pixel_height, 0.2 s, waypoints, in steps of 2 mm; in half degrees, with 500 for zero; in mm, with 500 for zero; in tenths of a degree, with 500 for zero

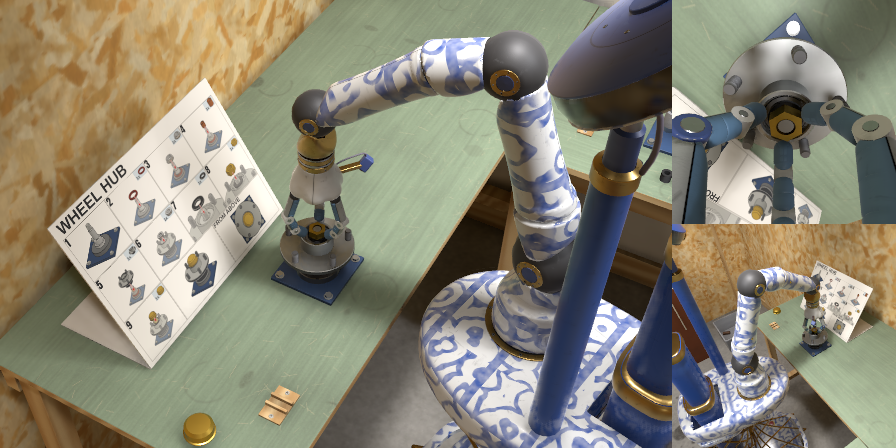R -32 1237 1166, 0 100 0, -12 0 -99, 35, tips 0 -25 146, 22 13 147, -23 12 147. Base. Camera 2203, 0 73 69, 100 0 0

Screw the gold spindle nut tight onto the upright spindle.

R316225482500453500487t500508500i493496500m508496500
